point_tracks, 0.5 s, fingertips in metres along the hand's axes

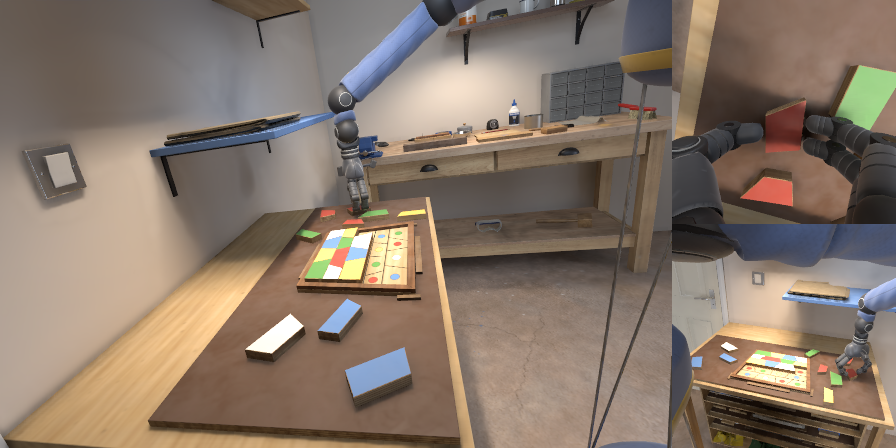R 76 -57 1229, 16 93 32, 14 30 -94, 49, tips 0 -36 160, 15 35 161, -15 35 161. Base. Camera 388, -16 -93 -32
0: (352.0, 173.1, 1.190)
1: (355.1, 204.3, 1.261)
2: (358.9, 209.4, 1.196)
3 thumb: (0.000, -0.036, 0.160)
4 index: (0.015, 0.035, 0.161)
5 middle: (-0.015, 0.035, 0.161)
base: (0.000, 0.000, 0.000)

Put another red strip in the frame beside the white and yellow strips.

0: (352.1, 173.0, 1.190)
1: (355.4, 204.5, 1.256)
2: (358.7, 209.0, 1.201)
3 thumb: (0.000, -0.029, 0.158)
4 index: (0.015, 0.029, 0.160)
5 middle: (-0.015, 0.029, 0.160)
